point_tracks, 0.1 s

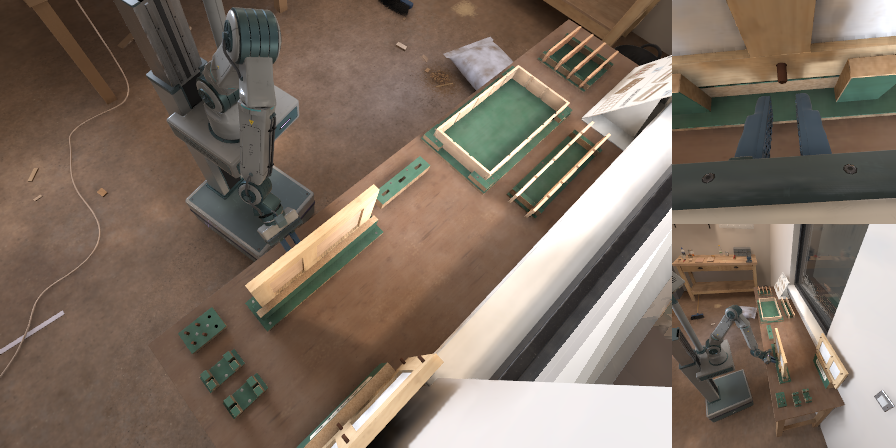R -113 80 1016, 43 77 47, -75 60 -30, 19. Base. Camera 1041, 5 -39 -92
0: (274.6, 218.4, 0.960)
1: (301.1, 246.5, 1.021)
2: (290.6, 254.9, 1.010)
base: (0.000, 0.000, 0.000)

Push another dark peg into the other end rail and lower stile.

0: (268.4, 217.1, 0.957)
1: (294.4, 245.3, 1.022)
2: (284.3, 253.8, 1.008)
